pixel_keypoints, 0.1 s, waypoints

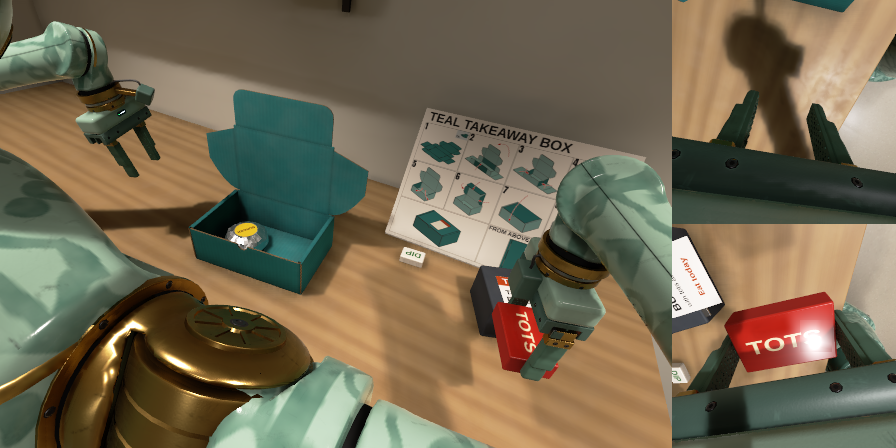R 243 145 460, -6 80 60, -20 58 -79, 89. L -387 -123 709, 15 73 67, -36 67 -65, 50. Base. Camera 523, 6 -80 -60

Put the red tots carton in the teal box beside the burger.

R644514618618575588617654616 L273322500294422501319393500 B500500500
